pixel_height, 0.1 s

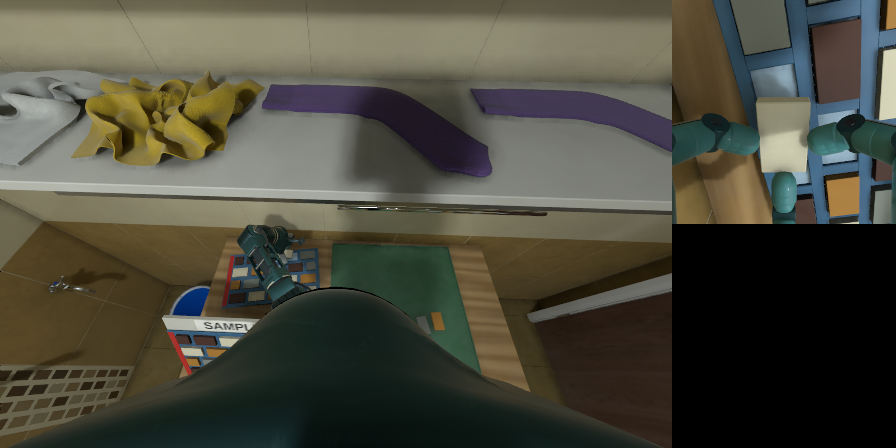R -213 814 381, -2 100 0, -57 -1 -82, 35, tips 0 -28 136, 23 14 136, -20 11 136. Base. Head 0 57. Camera 861, 0 84 54, 100 0 0

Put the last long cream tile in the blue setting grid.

R271254041500486501485t500509495i491489492m502498499 B500500500 E501500
